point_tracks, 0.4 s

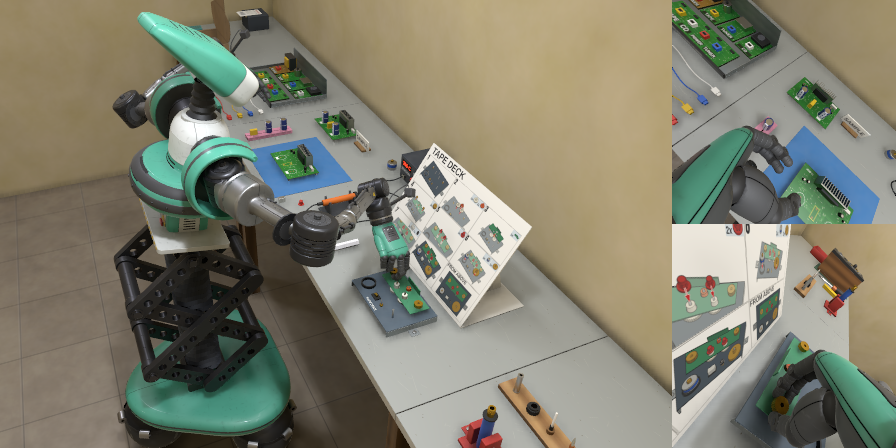R 152 123 1602, -2 80 60, 47 54 -70, 14, tips 16 30 125, 24 59 125, 6 58 125, -10 42 56, -22 42 51. L -244 -430 2079, 58 81 -5, -20 8 -98, 32, tips 15 -24 124, 24 -70 125, 6 -70 125, -10 -40 66, -21 -39 60. Base. Camera 1096, 2 -80 -60
0: (397.5, 233.8, 1.529)
1: (390.1, 266.5, 1.614)
2: (397.1, 274.2, 1.590)
3: (0.016, 0.030, 0.125)
4: (0.024, 0.059, 0.125)
5: (0.006, 0.058, 0.125)
6: (-0.010, 0.042, 0.056)
7: (-0.022, 0.042, 0.051)
10: (242.0, 66.5, 2.085)
11: (260.1, 94.0, 2.053)
12: (265.0, 95.9, 2.104)
13: (0.015, -0.024, 0.124)
14: (0.024, -0.070, 0.125)
15: (0.006, -0.070, 0.125)
16: (-0.010, -0.040, 0.066)
17: (-0.021, -0.039, 0.060)
base: (0.000, 0.000, 0.000)

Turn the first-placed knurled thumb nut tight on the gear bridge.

0: (397.1, 233.5, 1.530)
1: (393.3, 268.0, 1.608)
2: (393.4, 273.0, 1.592)
3: (0.018, 0.047, 0.119)
4: (0.023, 0.053, 0.123)
5: (0.006, 0.053, 0.122)
10: (242.1, 66.4, 2.084)
11: (260.3, 93.9, 2.053)
12: (265.1, 95.7, 2.103)
13: (0.015, -0.023, 0.124)
14: (0.024, -0.071, 0.125)
17: (-0.022, -0.039, 0.059)
